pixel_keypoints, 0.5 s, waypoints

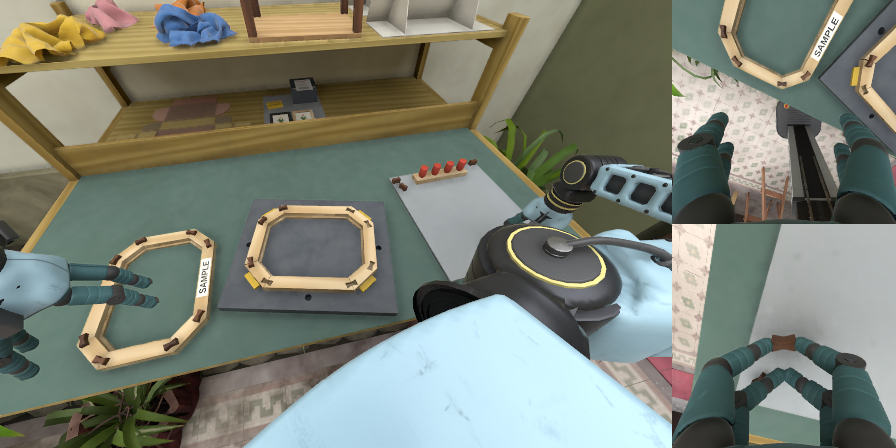R 484 39 625, 0 62 79, -57 -65 50, 19, tips 18 -18 130, 19 17 131, -19 6 127, -19 -5 127. L -322 127 311, 0 62 78, 78 -49 39, 112, tips 19 66 131, 19 -66 131, -19 -66 131, -19 66 131. Base. Head -39 52. Camera 1428, 0 -62 -79

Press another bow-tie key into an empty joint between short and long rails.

R685437449660495464651487451t500514495i500477490m500490495r500511495 L149586498 B500500500
